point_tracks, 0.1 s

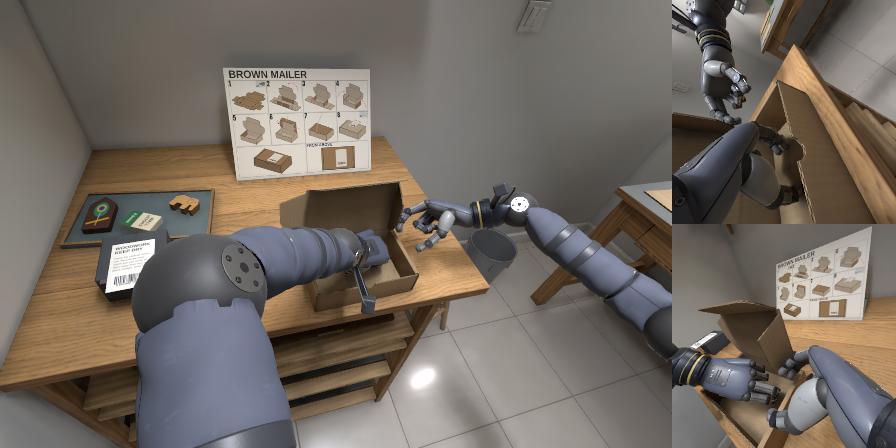R 164 26 718, -75 66 4, -53 -64 56, 51, tips 15 13 124, 23 77 125, 6 80 125, -10 40 66, -21 39 60. L 58 97 751, -24 36 90, -89 28 -35, 52, tips 15 -14 124, 24 -81 125, 7 -80 125, -9 -40 66, -22 -39 60. Base. Camera 1437, 11 -71 -70
0: (450.8, 198.9, 0.713)
1: (420.2, 245.8, 0.698)
2: (399.1, 224.7, 0.738)
3: (0.015, 0.013, 0.124)
4: (0.023, 0.077, 0.125)
5: (0.006, 0.080, 0.125)
6: (-0.010, 0.040, 0.066)
7: (-0.021, 0.039, 0.060)
10: (378.9, 250.1, 0.643)
11: (346.4, 270.1, 0.739)
12: (373.2, 259.8, 0.764)
13: (0.015, -0.014, 0.124)
14: (0.024, -0.081, 0.125)
15: (0.007, -0.080, 0.125)
16: (-0.009, -0.040, 0.066)
17: (-0.022, -0.039, 0.060)
base: (0.000, 0.000, 0.000)

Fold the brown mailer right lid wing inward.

0: (460.2, 199.0, 0.726)
1: (430.6, 245.1, 0.711)
2: (409.1, 224.4, 0.750)
4: (0.024, 0.078, 0.125)
10: (377.1, 252.9, 0.650)
11: (345.1, 272.9, 0.745)
12: (371.9, 262.6, 0.771)
13: (0.019, -0.013, 0.125)
14: (0.025, -0.080, 0.126)
16: (-0.010, -0.040, 0.066)
17: (-0.021, -0.040, 0.059)
